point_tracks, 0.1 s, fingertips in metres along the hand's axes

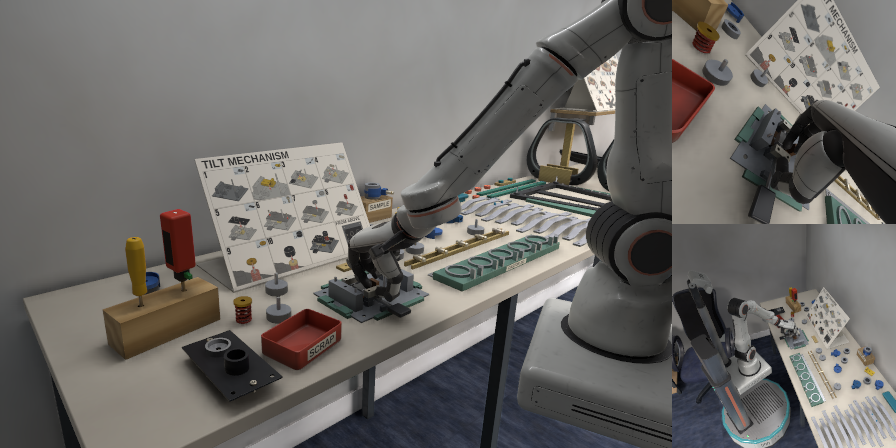R 83 143 1010, 9 86 51, -61 -36 71, 7, tips 24 46 155, 25 86 156, 9 62 105, -14 57 94, -31 55 85. Base. Camera 476, 1 -95 -31
0: (371.3, 243.4, 0.949)
1: (378.4, 293.8, 1.000)
2: (370.0, 288.1, 1.019)
3 thumb: (0.024, 0.046, 0.155)
4 index: (0.025, 0.086, 0.156)
5 middle: (0.009, 0.062, 0.105)
6 ring: (-0.014, 0.057, 0.094)
7 little: (-0.031, 0.055, 0.085)
base: (0.000, 0.000, 0.000)

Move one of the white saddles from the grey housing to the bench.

0: (371.3, 243.9, 0.949)
1: (377.5, 293.6, 1.003)
2: (371.1, 289.3, 1.017)
3 thumb: (0.024, 0.053, 0.155)
4 index: (0.025, 0.083, 0.157)
5 middle: (0.009, 0.062, 0.106)
7 little: (-0.030, 0.056, 0.085)
